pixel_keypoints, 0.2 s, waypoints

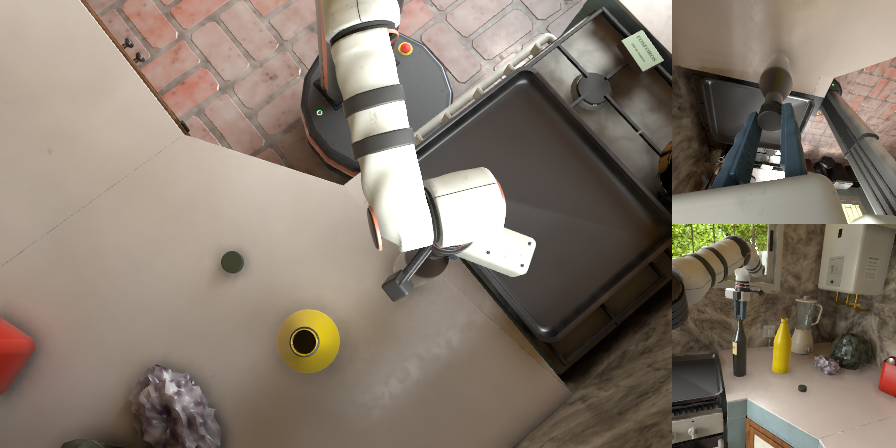R 122 21 738, 0 18 98, -93 -36 7, 31. Camera 1030, 0 -19 -98

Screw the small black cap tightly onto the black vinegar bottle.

R610495513597527512585512510
